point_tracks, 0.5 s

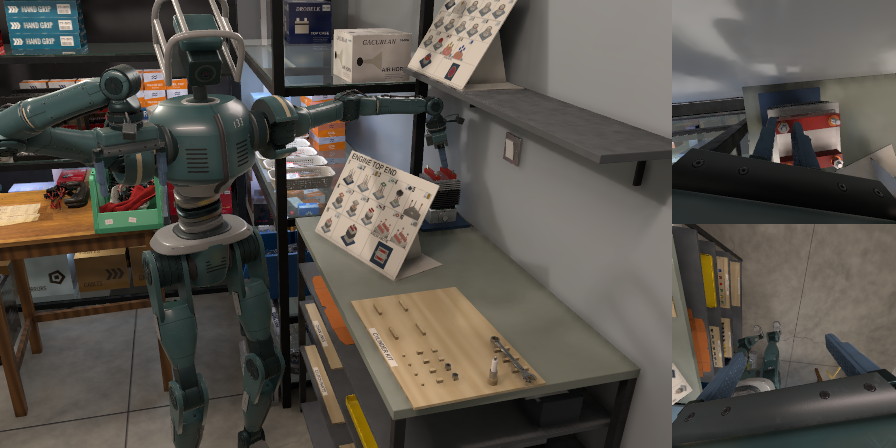R -416 -81 1247, -1 92 40, -82 22 -53, 110. L 380 -214 2128, 26 90 35, -6 38 -92, 22. Base. Camera 842, 1 -92 -40
0: (125.7, 126.6, 1.199)
1: (163.5, 178.1, 1.282)
2: (100.7, 189.8, 1.212)
10: (436.5, 129.5, 2.086)
11: (443.9, 163.9, 2.109)
12: (442.7, 160.5, 2.147)
base: (0.000, 0.000, 0.000)

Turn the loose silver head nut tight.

0: (125.8, 126.6, 1.199)
1: (163.6, 178.2, 1.282)
2: (100.7, 189.8, 1.212)
10: (439.1, 131.3, 2.067)
11: (447.6, 163.9, 2.112)
12: (439.1, 161.0, 2.144)
